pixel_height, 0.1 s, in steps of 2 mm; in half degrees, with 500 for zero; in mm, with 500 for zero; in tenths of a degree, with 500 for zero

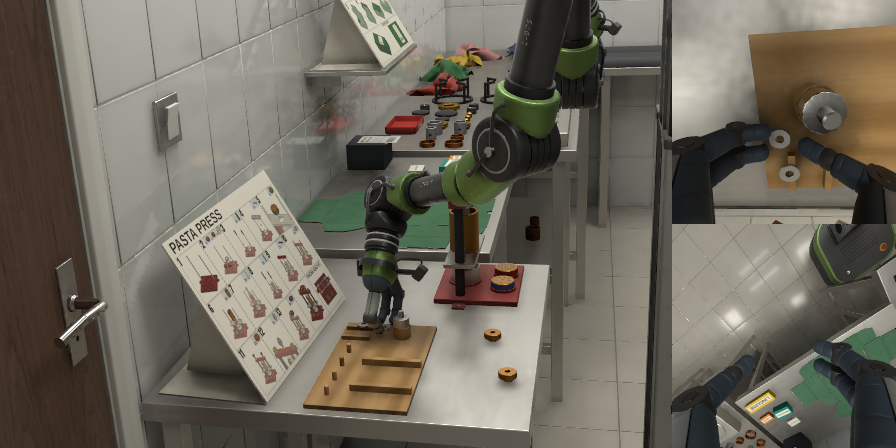R 550 411 2166, 0 100 0, -72 0 -70, 64, tips 0 -41 145, 12 40 147, -12 40 147. L 38 732 1564, 0 100 0, -39 0 -92, 26, tips 0 22 129, 12 -21 130, -12 -21 130. Base. Camera 1522, -2 32 95, 100 7 0

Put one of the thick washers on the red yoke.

R586076555500500500501t500500500i500501500m500501500 L383328394500500500501t500501500i500499500m500499500 B500500500
